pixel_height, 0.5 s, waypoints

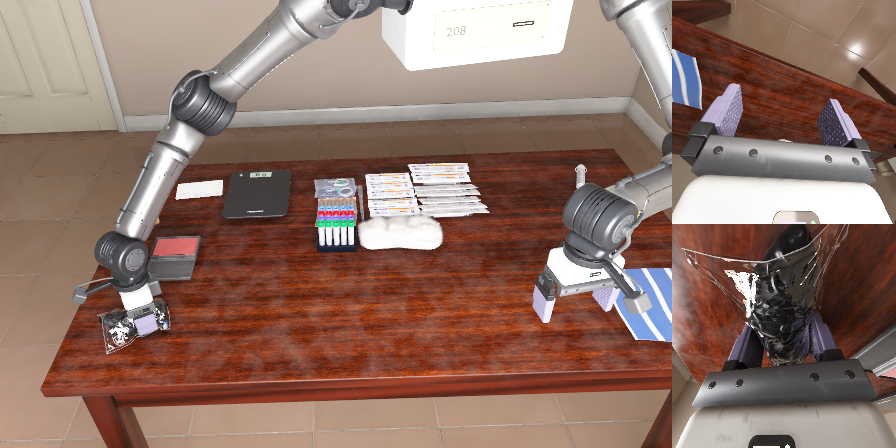R -432 866 827, 0 100 0, -46 0 89, 56. L 350 666 641, 0 100 0, -98 0 -20, 94. Base. Camera 890, -2 61 79, 100 4 0

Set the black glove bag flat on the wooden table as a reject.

R143316024500501501538 B500500500
